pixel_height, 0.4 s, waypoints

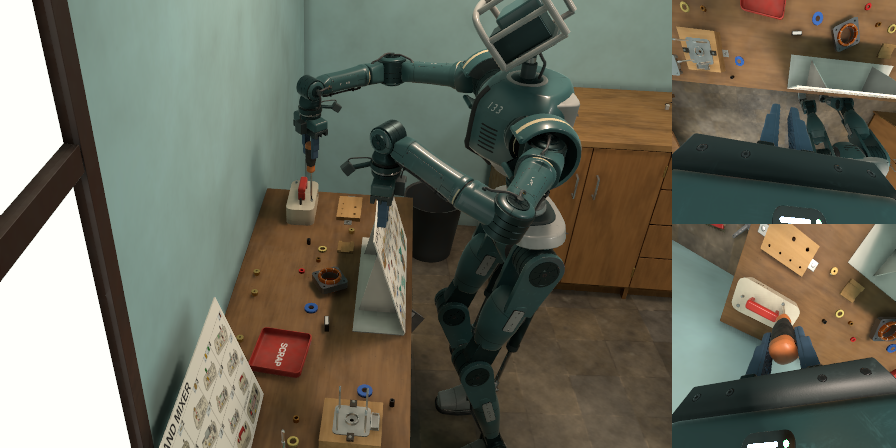R -57 1037 1897, 0 100 1, 61 1 -79, 30. L 123 903 1341, 0 100 0, 22 0 98, 13. Base. Camera 1275, 1 56 83, 100 -2 0

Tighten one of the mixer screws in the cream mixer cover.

R311151238499390499470 L382219371501500500500 B500500500
